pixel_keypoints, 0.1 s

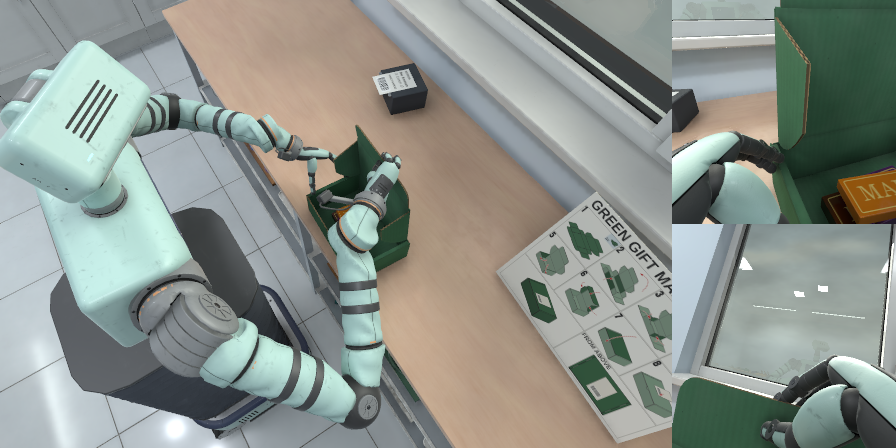R 96 -129 906, 5 -46 89, 68 -64 -37, 0, tips 14 33 104, 19 45 105, 3 41 103. L -16 -108 1120, 36 86 37, -85 46 -25, 81, tips 15 12 103, 19 -90 104, 4 -89 105. Base. Camera 1021, -4 -47 -88

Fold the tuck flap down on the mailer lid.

R536453505535417500541407497t501517492i497486494m500497498 L475374503477450504508426502t493497500i497502500m499499500 B500500500
